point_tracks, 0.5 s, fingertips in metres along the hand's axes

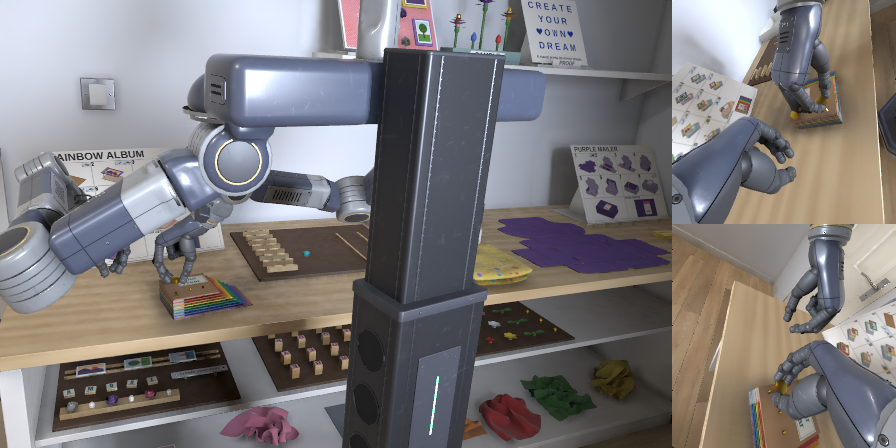R -328 108 1133, -7 95 30, -99 -10 8, 12, tips 15 33 124, 24 60 125, 6 61 125, -10 42 56, -22 41 51. L -452 89 1107, -7 95 31, -48 24 -85, 10, tips 15 -34 125, 23 -59 125, 6 -59 125, -10 -40 66, -22 -40 59. Base. Camera 556, 6 -95 -30
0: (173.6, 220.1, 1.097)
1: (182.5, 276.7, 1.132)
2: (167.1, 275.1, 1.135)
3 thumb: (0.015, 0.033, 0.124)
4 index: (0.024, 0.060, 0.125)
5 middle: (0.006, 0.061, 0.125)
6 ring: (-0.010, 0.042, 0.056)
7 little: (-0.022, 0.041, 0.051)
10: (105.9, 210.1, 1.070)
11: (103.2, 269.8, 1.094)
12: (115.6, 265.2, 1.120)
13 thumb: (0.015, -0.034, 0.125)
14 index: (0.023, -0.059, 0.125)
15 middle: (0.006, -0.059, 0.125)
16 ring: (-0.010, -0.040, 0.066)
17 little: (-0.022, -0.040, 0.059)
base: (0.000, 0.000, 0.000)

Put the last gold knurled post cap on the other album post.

0: (173.7, 223.8, 1.099)
1: (179.6, 279.9, 1.134)
2: (170.2, 278.9, 1.136)
3 thumb: (0.017, 0.045, 0.121)
4 index: (0.023, 0.054, 0.123)
5 middle: (0.006, 0.055, 0.123)
6 ring: (-0.011, 0.043, 0.056)
7 little: (-0.022, 0.042, 0.051)
13 thumb: (0.015, -0.034, 0.124)
16 ring: (-0.010, -0.040, 0.065)
